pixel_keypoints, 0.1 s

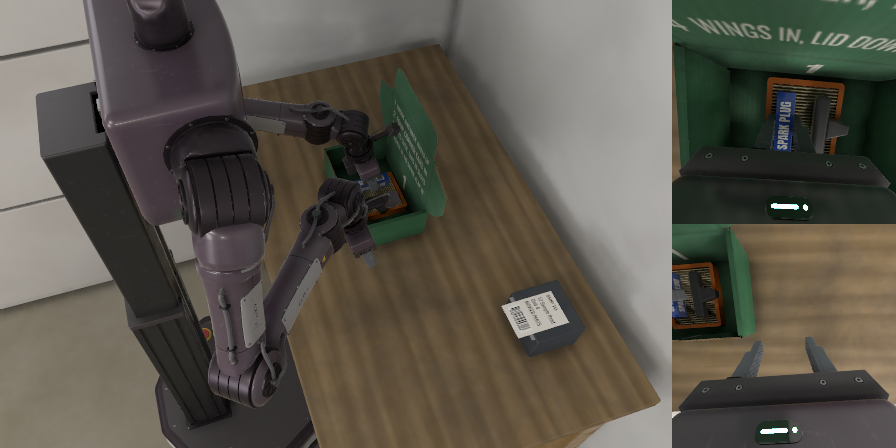R 60 51 1312, 25 48 84, 33 78 -54, 60. L 86 -103 1521, 24 48 84, 31 78 -54, 24. Base. Camera 1235, 0 -57 -82

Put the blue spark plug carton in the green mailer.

R514494500521512500534558500 L524393500538448497530423503 B500500500
